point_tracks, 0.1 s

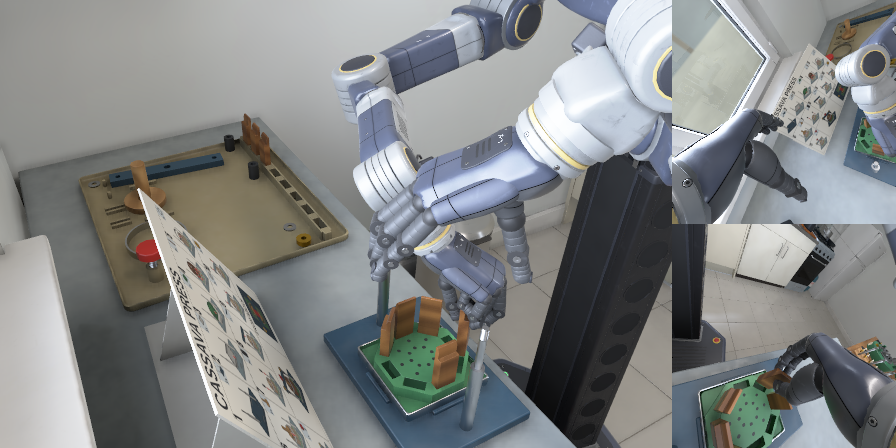R 179 123 813, 1 80 60, 95 17 -26, 9, tips 15 33 124, 24 57 125, 6 57 125, -10 43 56, -22 42 51. L 102 33 522, 1 81 59, 97 13 -19, 96, tips 15 12 123, 21 -106 124, 4 -106 125, -13 -107 122, -28 -104 102. Base. Camera 725, -1 -81 -59
0: (478.4, 244.2, 0.742)
1: (456.2, 311.1, 0.817)
2: (477.8, 315.7, 0.810)
3: (0.015, 0.033, 0.124)
4: (0.024, 0.057, 0.125)
5: (0.006, 0.057, 0.125)
6: (-0.010, 0.043, 0.056)
7: (-0.022, 0.042, 0.051)
10: (468.8, 137.3, 0.451)
11: (520.7, 269.8, 0.511)
12: (385.9, 251.5, 0.533)
13: (0.015, 0.012, 0.123)
14: (0.021, -0.106, 0.124)
15: (0.004, -0.106, 0.125)
16: (-0.013, -0.107, 0.122)
17: (-0.028, -0.104, 0.102)
base: (0.000, 0.000, 0.000)

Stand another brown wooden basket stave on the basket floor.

0: (476.3, 257.8, 0.750)
1: (457.1, 324.1, 0.823)
2: (471.9, 327.2, 0.818)
3: (0.015, 0.047, 0.120)
4: (0.022, 0.050, 0.123)
5: (0.005, 0.048, 0.121)
6: (-0.010, 0.043, 0.055)
10: (468.9, 136.7, 0.451)
11: (520.7, 269.1, 0.511)
12: (386.0, 250.9, 0.533)
